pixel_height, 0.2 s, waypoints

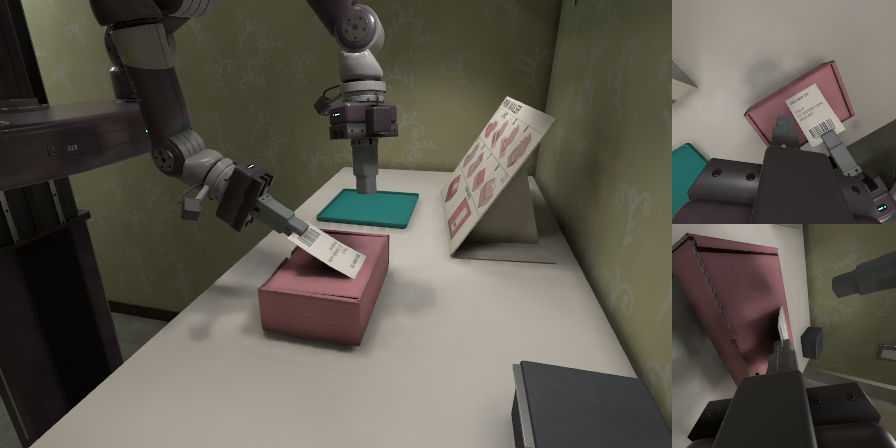R -66 242 586, 83 50 -26, 48 -87 -14, 0. L 42 184 617, 3 98 -22, -84 -10 -54, 0. Base. Camera 365, -1 37 93, 100 3 0

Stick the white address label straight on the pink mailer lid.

R293238106500500500499 L356215144500500500500 B500500500
